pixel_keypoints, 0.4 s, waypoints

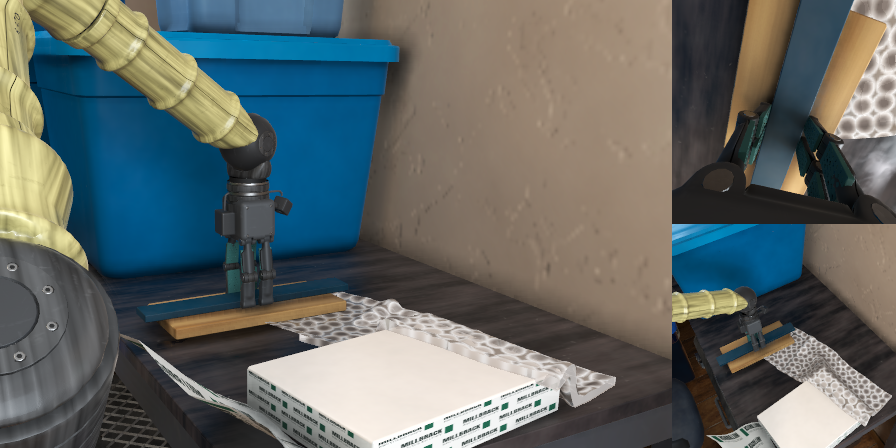R -135 103 1192, -1 98 21, 51 19 -84, 45. Camera 1226, 2 -98 -21

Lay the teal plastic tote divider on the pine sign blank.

R413484500402585510425609489
